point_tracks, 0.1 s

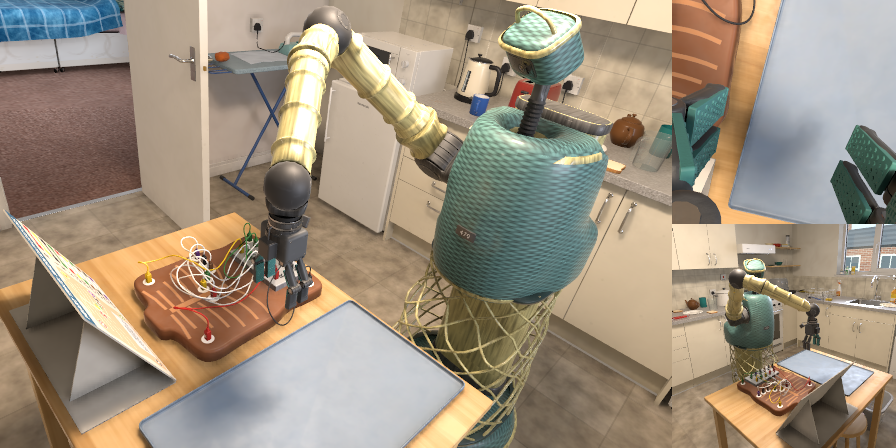R -114 127 968, -12 85 52, 71 44 -56, 90. Base. Camera 846, 12 -85 -51
0: (282.8, 236.6, 0.906)
1: (262.2, 272.3, 0.998)
2: (296.8, 300.1, 0.937)
base: (0.000, 0.000, 0.000)

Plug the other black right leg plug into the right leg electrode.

done
